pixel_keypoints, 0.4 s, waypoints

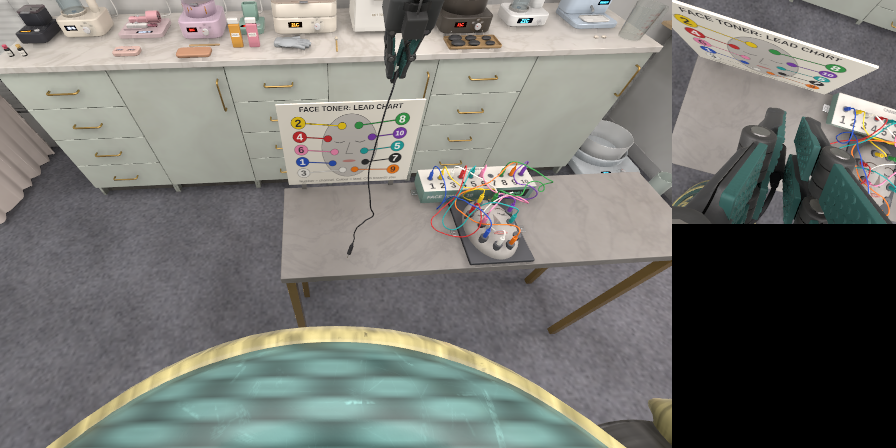R 114 -308 602, -3 29 96, 100 -5 5, 11. Base. Camera 809, 0 -60 -80

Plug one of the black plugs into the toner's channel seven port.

R586142458561238467574237466 B500500500
